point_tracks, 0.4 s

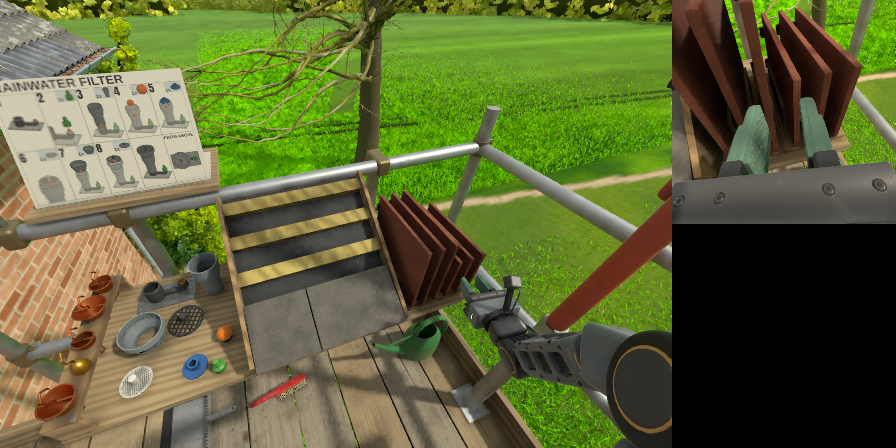R 342 152 669, -11 -53 84, 98 -18 2, 30. Base. Head 52 42. Camera 737, 0 -75 -67
0: (501.5, 324.2, 0.568)
1: (461.5, 285.4, 0.668)
2: (480.8, 281.8, 0.669)
base: (0.000, 0.000, 0.000)
head: (0.899, 0.728)

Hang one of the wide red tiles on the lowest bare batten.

0: (474.3, 330.4, 0.584)
1: (432.7, 290.1, 0.666)
2: (449.7, 284.7, 0.677)
